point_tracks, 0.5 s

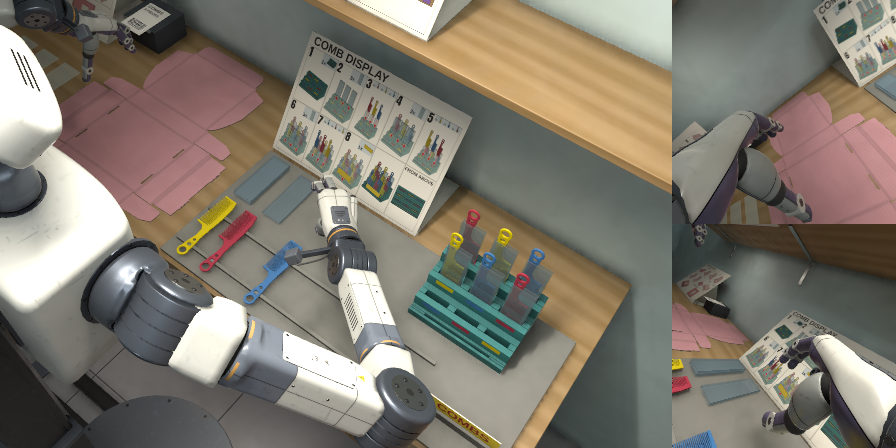R -34 -32 1402, -25 -2 97, 0 -100 -2, 68, tips 15 5 124, 24 89 125, 7 88 125, -10 40 66, -21 39 59. L -467 -335 1421, -4 58 81, -61 63 -49, 96, tips 15 12 123, 21 -106 124, 4 -106 125, -13 -107 122, -28 -104 102. Camera 1272, 4 -58 -81
0: (332.6, 207.3, 1.286)
1: (318.0, 229.0, 1.403)
2: (318.2, 185.5, 1.401)
3: (0.015, 0.005, 0.124)
4: (0.024, 0.089, 0.125)
5: (0.007, 0.088, 0.125)
6: (-0.010, 0.040, 0.066)
7: (-0.021, 0.039, 0.059)
10: (94.0, 11.9, 1.324)
11: (85.8, 75.2, 1.393)
12: (129.2, 46.2, 1.450)
13: (0.015, 0.012, 0.123)
14: (0.021, -0.106, 0.124)
15: (0.004, -0.106, 0.125)
16: (-0.013, -0.107, 0.122)
17: (-0.028, -0.104, 0.102)

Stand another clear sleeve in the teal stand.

0: (287.7, 166.3, 1.404)
1: (293.4, 209.8, 1.498)
2: (270.2, 179.6, 1.521)
5: (0.006, 0.089, 0.125)
6: (-0.010, 0.041, 0.065)
10: (94.0, 11.9, 1.324)
11: (85.8, 75.1, 1.394)
12: (129.1, 46.1, 1.450)
